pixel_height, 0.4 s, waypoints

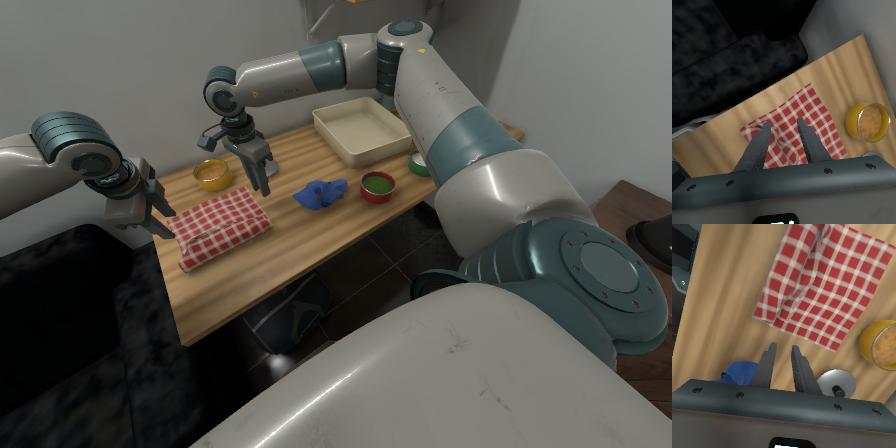R -212 457 460, 0 100 0, -78 0 63, 28. L -406 439 321, -19 96 19, -22 -23 95, 49. Base. Head -34 54. Camera 545, 0 81 59, 100 0 0

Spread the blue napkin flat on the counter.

R284185069500461500504 L173221112515533521511 B500500500
